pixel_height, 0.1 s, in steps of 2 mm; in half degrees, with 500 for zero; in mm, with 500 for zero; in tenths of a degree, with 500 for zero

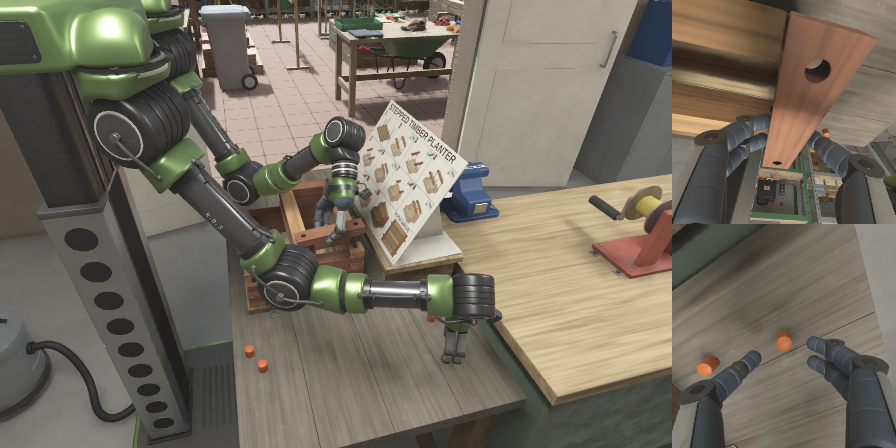R 259 752 584, 0 100 0, -15 0 -99, 50, tips 0 -34 145, 12 33 147, -12 33 146. L -19 598 791, -31 94 -13, 36 -1 -93, 32, tips 0 27 144, 12 -21 146, -12 -23 145. Base. Camera 1626, 0 59 81, 100 -1 0

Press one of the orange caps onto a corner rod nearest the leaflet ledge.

R448344437500500500501t500500500i500500500m500500500 L325232514500500500486t500470489i500531484m500522492 B500500500
